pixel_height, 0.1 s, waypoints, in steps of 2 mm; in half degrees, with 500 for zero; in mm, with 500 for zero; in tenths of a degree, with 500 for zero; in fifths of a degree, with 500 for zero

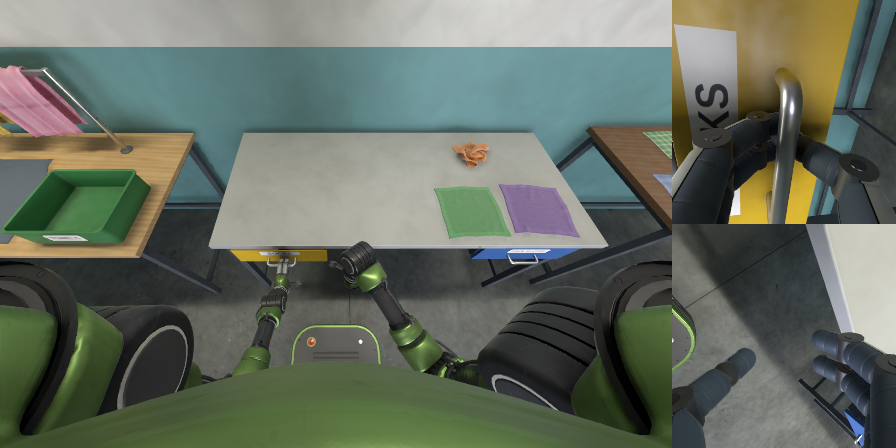R 79 793 265, 20 87 46, 35 -50 79, 45, tips 0 -31 146, 12 30 147, -12 30 147. L -225 952 361, 0 17 99, 0 99 -17, 0, tips 0 -1 140, 12 1 142, -12 0 142. Base. Head 0 60. Camera 1637, 0 87 50, 100 0 0

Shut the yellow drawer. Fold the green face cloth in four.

R357269422500500500499t500500500i500500500m500500500 L285257344501500501500t500478484i500517491m500515491 B500500500 E497500
